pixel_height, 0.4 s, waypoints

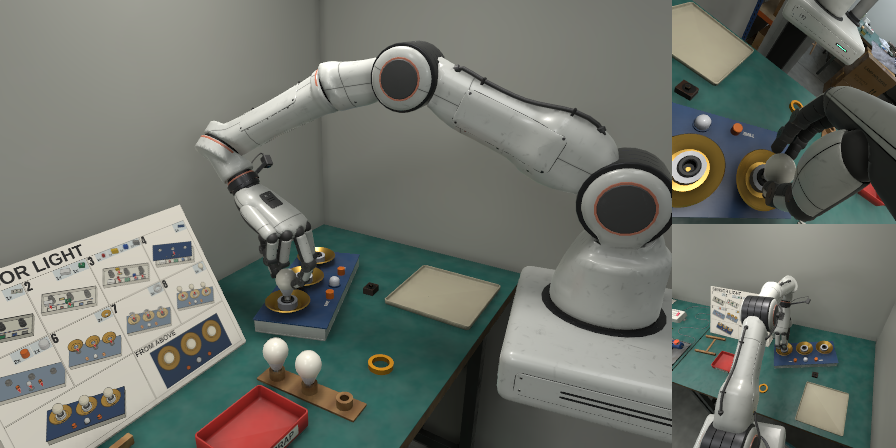R -108 484 927, 0 100 0, 83 0 -56, 40, tips 22 35 176, 34 95 178, 9 98 178, -14 61 80, -31 60 72. Base. Camera 594, 0 37 93, 100 1 0

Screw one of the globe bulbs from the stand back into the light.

R285273110500411500513t499494500i499508500m500506500r500497512l501496510 B500501500
